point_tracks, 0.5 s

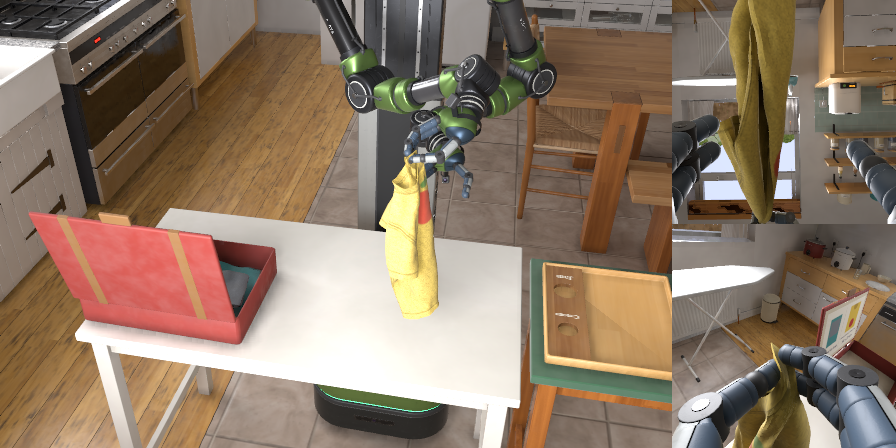R 156 -140 1458, -82 56 -14, -54 -67 51, 0, tips 0 -7 145, 12 5 147, -12 7 147. L 247 -76 1698, -21 75 -62, 96 4 -28, 100, tips 0 59 145, 12 -58 146, -12 -57 146. Base. Camera 1232, -1 -83 -56
0: (458.8, 122.5, 1.474)
1: (414.7, 157.3, 1.452)
2: (408.8, 151.2, 1.463)
3: (0.000, -0.007, 0.145)
4: (0.012, 0.005, 0.147)
5: (-0.012, 0.007, 0.147)
10: (445.6, 155.8, 1.773)
11: (465.1, 191.7, 1.681)
12: (414.6, 190.4, 1.715)
13: (0.000, 0.059, 0.145)
14: (0.012, -0.058, 0.146)
15: (-0.012, -0.057, 0.146)
base: (0.000, 0.000, 0.000)

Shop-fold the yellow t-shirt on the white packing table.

0: (477.0, 128.4, 1.440)
1: (426.6, 161.0, 1.439)
2: (422.0, 154.0, 1.449)
3: (0.000, 0.023, 0.126)
4: (0.012, -0.020, 0.133)
5: (-0.012, -0.019, 0.133)
10: (431.7, 157.3, 1.776)
11: (451.2, 185.5, 1.669)
12: (400.0, 181.1, 1.695)
15: (-0.012, -0.058, 0.146)
